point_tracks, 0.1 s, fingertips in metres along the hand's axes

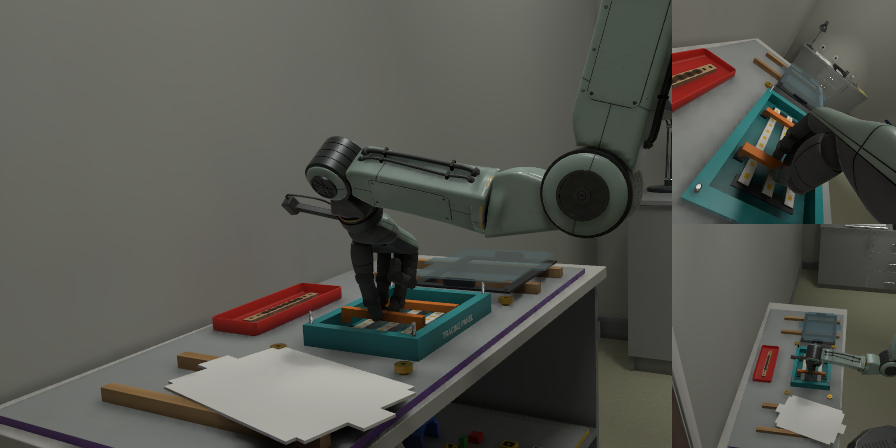R 71 130 1182, 5 99 15, 61 -15 78, 8, tips 19 42 149, 32 68 150, 8 70 150, -14 52 68. Base. Camera 370, -6 -99 -15
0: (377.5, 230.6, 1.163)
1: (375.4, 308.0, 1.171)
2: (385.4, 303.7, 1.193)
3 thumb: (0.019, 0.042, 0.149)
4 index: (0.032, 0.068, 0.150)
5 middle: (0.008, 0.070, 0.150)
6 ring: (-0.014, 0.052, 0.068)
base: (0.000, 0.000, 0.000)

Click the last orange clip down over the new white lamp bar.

0: (377.2, 233.3, 1.165)
1: (377.2, 309.9, 1.175)
2: (384.3, 306.8, 1.191)
3 thumb: (0.024, 0.068, 0.139)
4 index: (0.028, 0.052, 0.143)
5 middle: (0.008, 0.060, 0.145)
